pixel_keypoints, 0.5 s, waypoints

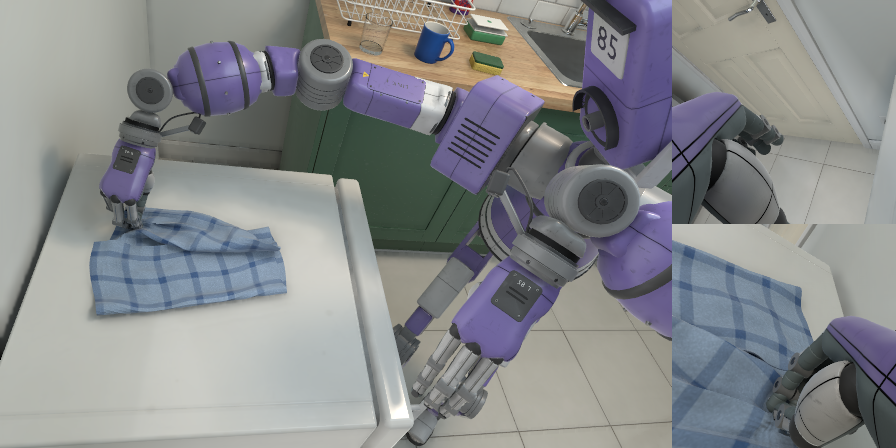R -350 -8 808, -23 67 71, -19 68 -71, 0, tips 15 49 119, 23 54 124, 6 52 122, -10 43 56. L 128 148 524, -23 67 71, 59 -48 64, 96, tips 15 12 123, 21 -106 124, 4 -106 125, -13 -107 122. Camera 1510, 23 -67 -71

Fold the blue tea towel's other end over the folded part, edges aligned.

R295411497304484497298495497t500488504i501504501m500506502r500499506 L661605500
